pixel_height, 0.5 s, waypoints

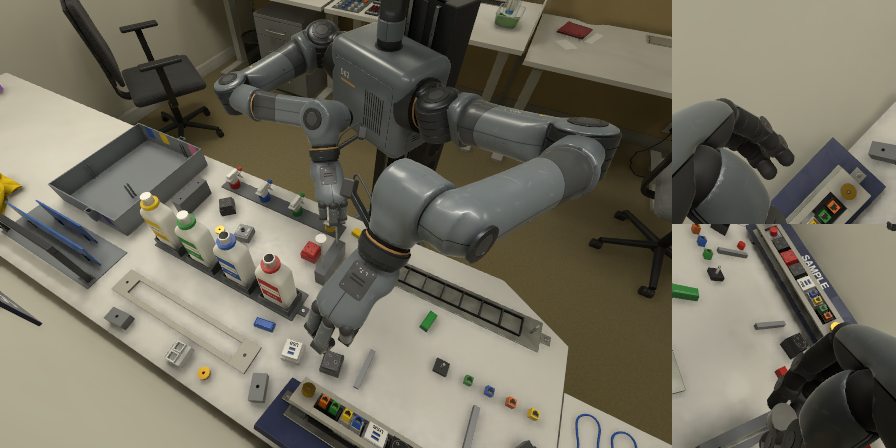R -1 605 487, -1 100 1, 13 1 -99, 15, tips 17 29 124, 25 61 125, 6 59 125, -13 41 66. L 4 475 187, 0 100 0, 66 0 76, 54, tips 17 -11 124, 27 -82 125, 6 -82 125, -13 -40 67. Base. Camera 794, 0 79 61, 100 0 0

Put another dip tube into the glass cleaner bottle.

R327186289500500500485t501508499i500495499m500499499r500500495 L339317319500500500501t500499500i500500500m500500500r500500500 B500500500
